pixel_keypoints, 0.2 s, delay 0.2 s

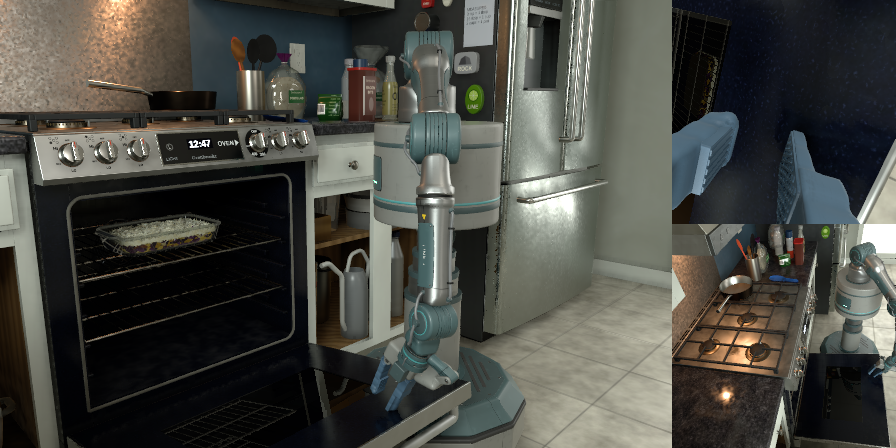R 124 401 1285, -30 82 49, 63 55 -54, 34. Camera 704, -1 -98 -21

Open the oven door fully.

R573710500
